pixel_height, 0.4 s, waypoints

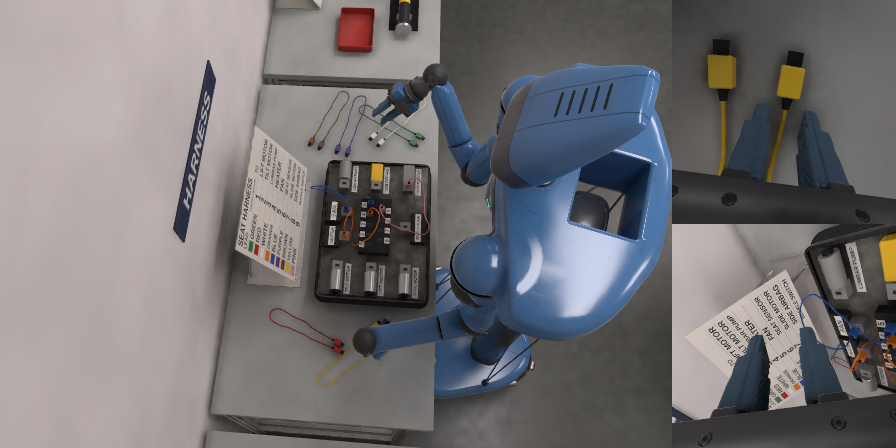R 68 1635 1088, -72 68 -14, 68 65 -33, 28. L 51 1969 437, 20 97 16, 64 0 -76, 27. Base. Camera 1986, -4 91 40, 100 4 0

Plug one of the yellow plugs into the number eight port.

R379115351 L376337065488501513509 B500500500
